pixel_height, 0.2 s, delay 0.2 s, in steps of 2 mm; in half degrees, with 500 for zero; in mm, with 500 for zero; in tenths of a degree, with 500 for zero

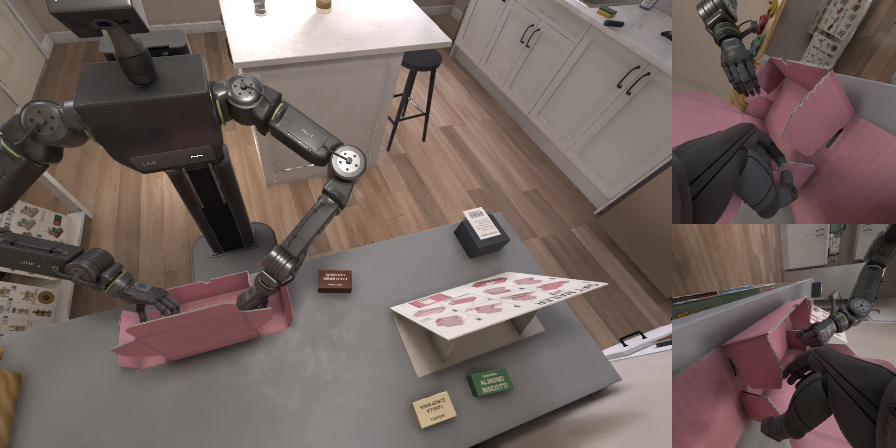R -392 798 211, 20 71 -68, 96 0 29, 52, tips 13 9 104, 17 73 105, 3 73 105, -11 72 102, -23 72 92. L -168 832 241, 9 94 -33, 96 1 28, 0, tips 15 -30 90, 16 -42 91, 5 -38 53, -9 -36 47, -18 -35 43. Base. Camera 1689, 6 84 55, 100 -7 0

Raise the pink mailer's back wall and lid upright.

R162325436494500499495t500502500i500496500m500495500r500497500l500499500 L254314426500500500500t501486494i503512491m500500500r500500500l500500500
